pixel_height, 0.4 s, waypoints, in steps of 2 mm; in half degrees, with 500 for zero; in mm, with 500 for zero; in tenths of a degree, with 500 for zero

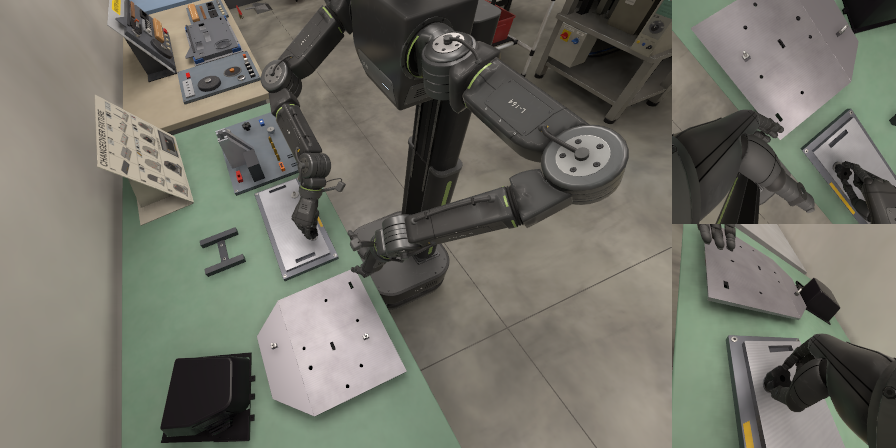R -151 764 511, 0 100 1, -43 1 -90, 10, tips 10 25 103, 13 59 105, 5 37 56, -8 34 51, -17 33 46. L -30 680 385, -53 48 69, -4 -83 55, 81, tips 13 11 103, 17 -89 104, 3 -90 105, -11 -90 102, -24 -88 86. Base. Camera 1701, -9 82 57, 99 11 0

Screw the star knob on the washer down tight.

R311230469499527501490t510541474i510453468m500500498r500501497l500501498 L352251511500500500500t500500500i500500500m500501500r500501500 B500500500
